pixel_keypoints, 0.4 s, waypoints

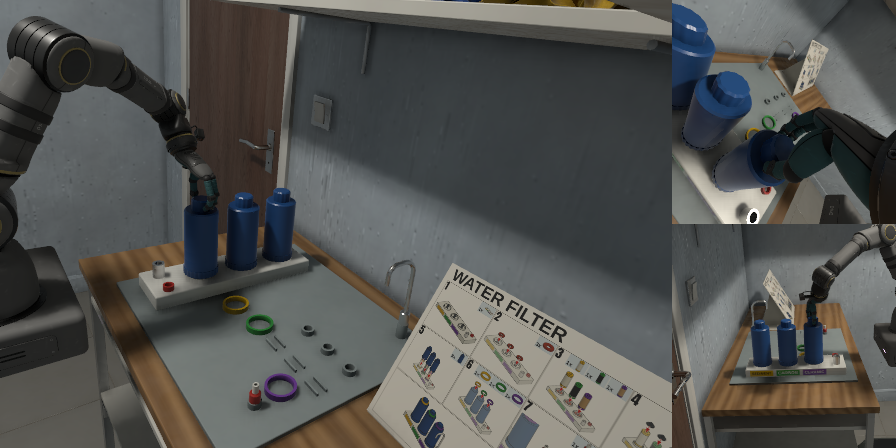R -298 -48 1007, -12 91 40, 77 34 -53, 34, tips 13 17 104, 20 62 105, 5 64 105. Base. Camera 608, 12 -91 -39

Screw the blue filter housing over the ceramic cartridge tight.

R366388501366462502367471498t503531489i498483495m500482494 B500501500
